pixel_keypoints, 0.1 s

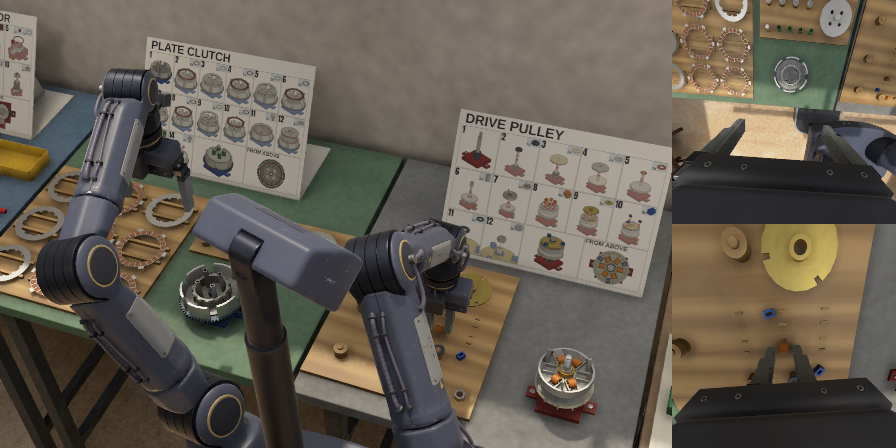R 197 190 1794, 6 72 69, 94 20 -29, 26. L -308 -48 1624, 6 72 69, 93 22 -30, 110. Base. Camera 1432, -6 -72 -70

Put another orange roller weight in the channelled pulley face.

R603587502590646502613654502 L308377500355469500290446500 B500500500
